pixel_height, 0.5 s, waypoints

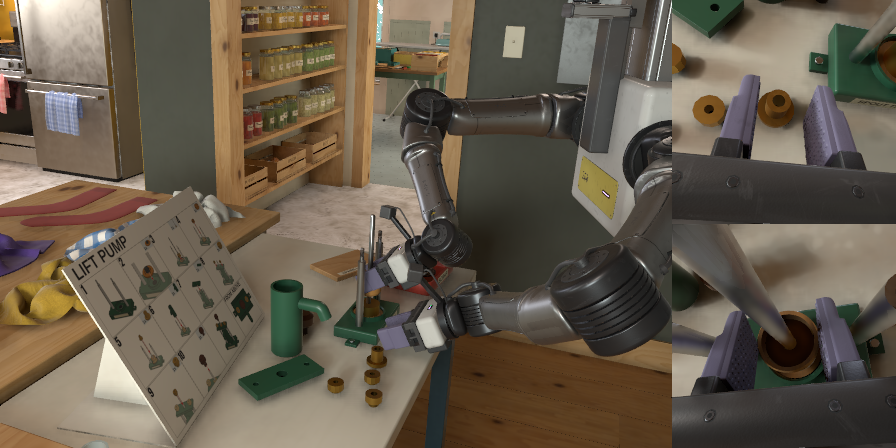R 81 522 1164, -77 55 31, 37 0 93, 45. L 113 558 1009, -82 45 34, 38 0 92, 35. Base. Camera 617, 1 33 94, 100 -3 0

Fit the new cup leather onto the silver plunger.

R368287070500500500490 L391332058 B500500500
